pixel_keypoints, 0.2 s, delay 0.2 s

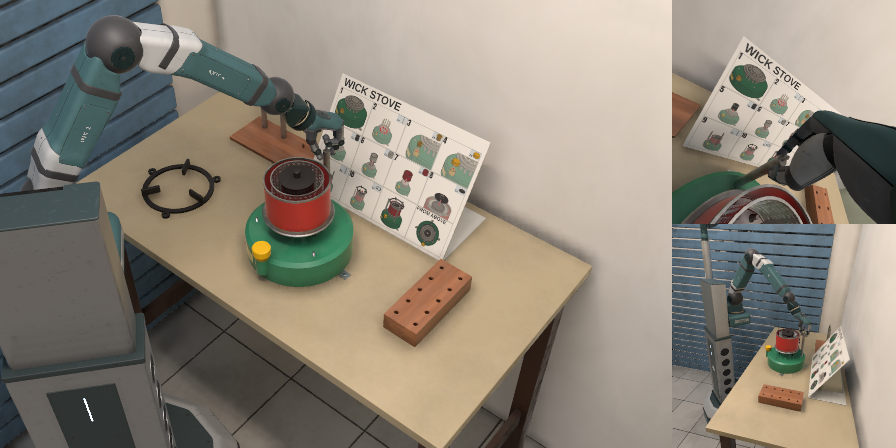R -21 -161 1871, 3 70 71, 88 -35 31, 7, tips 15 31 124, 15 62 125, 7 44 69. Base. Camera 1427, 0 -71 -70

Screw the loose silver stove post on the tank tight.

R487328500486393500494390499t486505500i513495500m500500499 B500500500
